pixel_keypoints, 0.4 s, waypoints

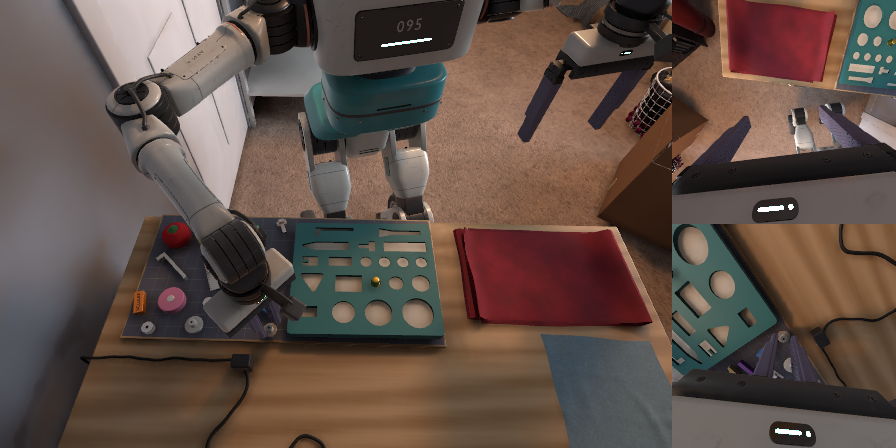R -122 177 669, 0 56 83, -68 61 -40, 22. L 394 -170 660, 0 56 83, -97 19 -13, 128. Camera 702, 0 -56 -83

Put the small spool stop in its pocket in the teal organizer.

R420612527441639522423664523
